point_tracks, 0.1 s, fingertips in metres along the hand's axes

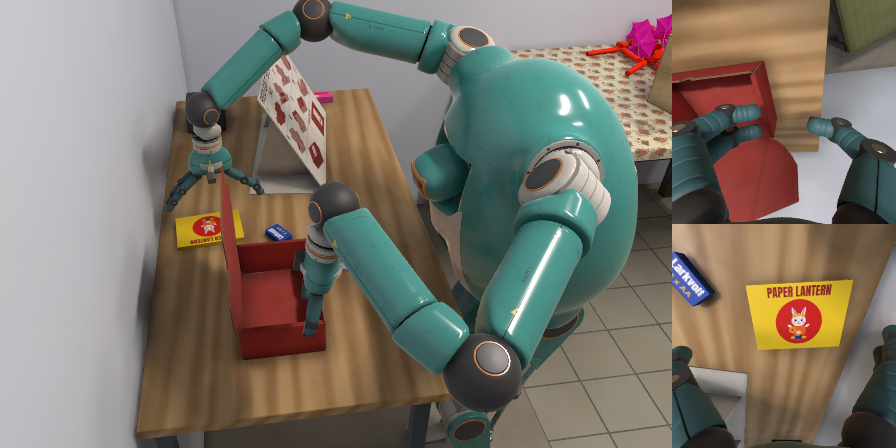R -272 -49 1406, -1 77 63, -97 15 -20, 126, tips 0 -102 126, 12 101 129, -12 100 130. L -43 148 1031, -17 73 66, -5 66 -75, 45, tips 0 32 129, 12 -30 131, -12 -31 130. Base. Camera 915, 0 -78 -62
0: (208.6, 156.7, 1.330)
1: (247.0, 196.7, 1.421)
2: (182.2, 205.9, 1.392)
3 thumb: (0.000, -0.102, 0.126)
4 index: (0.012, 0.101, 0.129)
5 middle: (-0.012, 0.100, 0.130)
10: (320.7, 261.8, 0.953)
11: (307.8, 327.2, 1.007)
12: (310.9, 297.1, 1.056)
13 thumb: (0.000, 0.032, 0.129)
14 index: (0.012, -0.030, 0.131)
15 middle: (-0.012, -0.031, 0.130)
base: (0.000, 0.000, 0.000)

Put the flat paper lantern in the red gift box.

0: (205.3, 163.3, 1.334)
1: (243.9, 202.7, 1.425)
2: (179.2, 212.1, 1.396)
3 thumb: (0.000, -0.097, 0.130)
4 index: (0.012, 0.096, 0.132)
5 middle: (-0.012, 0.094, 0.134)
10: (320.7, 261.8, 0.953)
11: (307.8, 327.2, 1.007)
12: (310.8, 297.3, 1.056)
